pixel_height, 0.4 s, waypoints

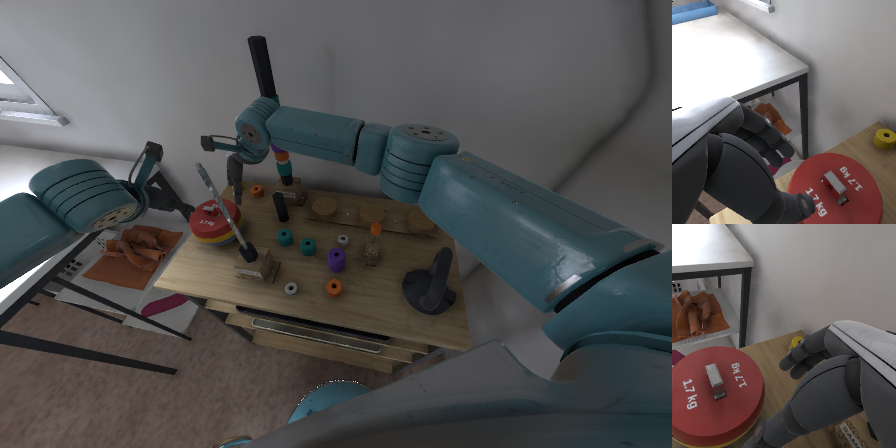R -254 387 422, -30 90 -31, -45 15 88, 77, tips 15 0 126, 21 92 126, 4 93 125. L -344 356 338, 26 84 48, 94 -9 -34, 41, tips 15 -19 124, 21 -75 125, 4 -75 125. Base. Camera 532, 0 78 63, 100 0 0

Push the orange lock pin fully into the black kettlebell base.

R245181177506468499480t501511498i500489500m500488500 L176172236484531508501t500501500m500500500
